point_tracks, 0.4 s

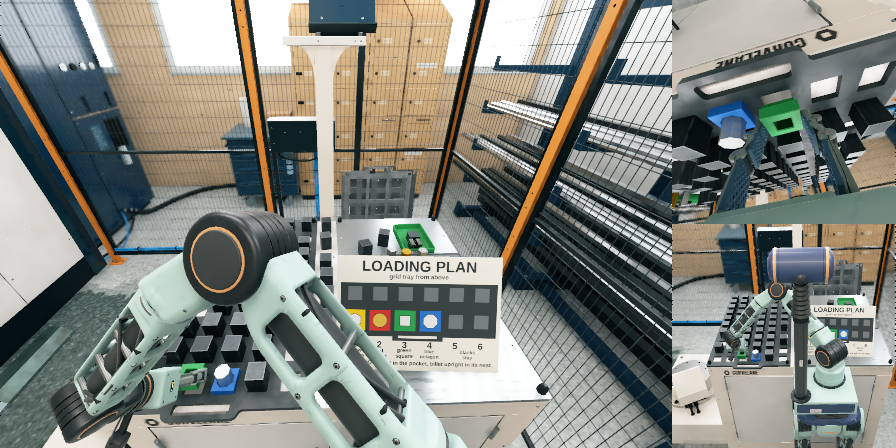R -357 361 642, -2 38 93, -100 2 -3, 54. Base. Camera 707, 0 -84 -54
0: (155.5, 383.1, 0.531)
1: (201.3, 373.8, 0.643)
2: (169.9, 374.9, 0.641)
base: (0.000, 0.000, 0.000)

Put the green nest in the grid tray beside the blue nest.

0: (156.3, 384.3, 0.533)
1: (199.8, 374.9, 0.645)
2: (172.5, 375.9, 0.644)
